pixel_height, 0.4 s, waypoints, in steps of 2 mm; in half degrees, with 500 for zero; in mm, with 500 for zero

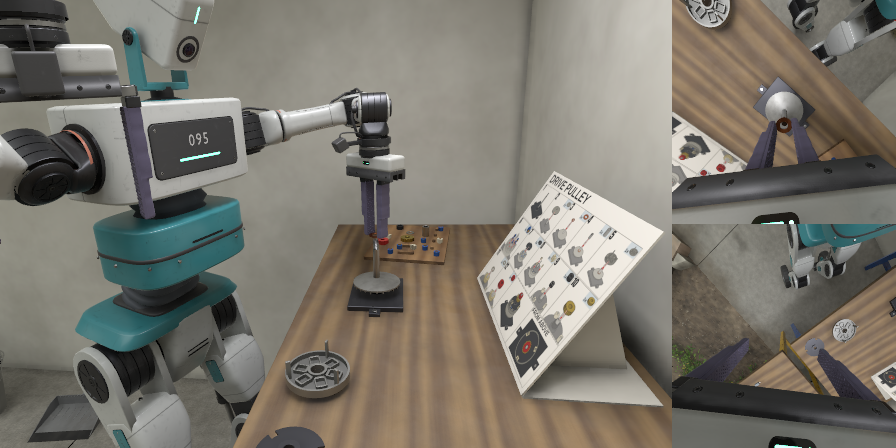R -276 112 419, 0 100 1, 82 -1 57, 128. L 74 293 883, 0 100 0, -65 0 76, 28. Camera 1273, -1 30 95, 100 5 0

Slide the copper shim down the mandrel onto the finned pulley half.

R074218580 L376249467500500500492
